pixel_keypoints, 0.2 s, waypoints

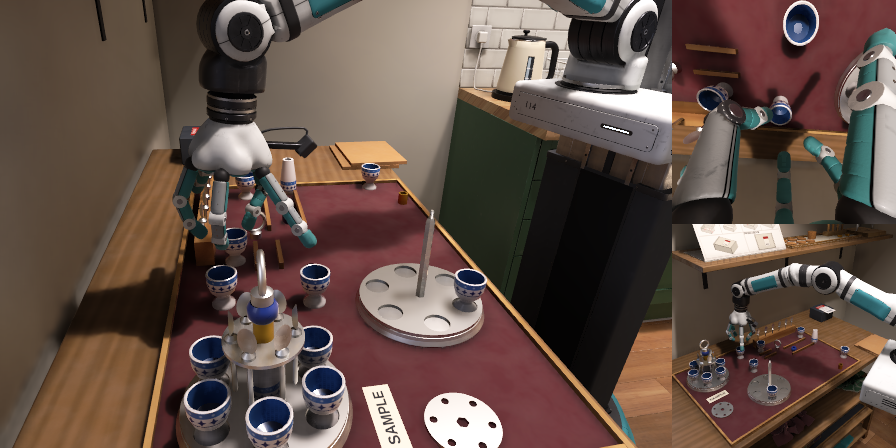R -146 5 631, -12 90 42, -60 27 -76, 53, tips 0 -35 147, 112 -36 130, 20 28 147, -20 28 147, -113 -36 129. Base. Camera 431, 4 -89 -45

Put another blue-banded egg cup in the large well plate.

R389417531406526530363551526t500500500i502499498m500500500r500500500l500500500 B500500500
